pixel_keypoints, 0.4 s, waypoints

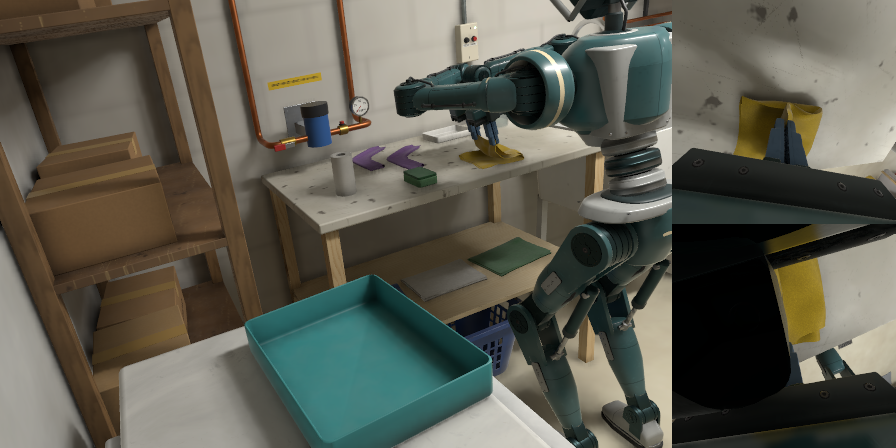R 485 -257 1599, 36 83 41, 89 -45 12, 3. L 456 -289 1694, 37 83 42, 88 -46 12, 3. Base. Camera 1390, -14 -92 -38

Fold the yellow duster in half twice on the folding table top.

R637330499644387499653379500 L619325499636370500628378500 B500500500
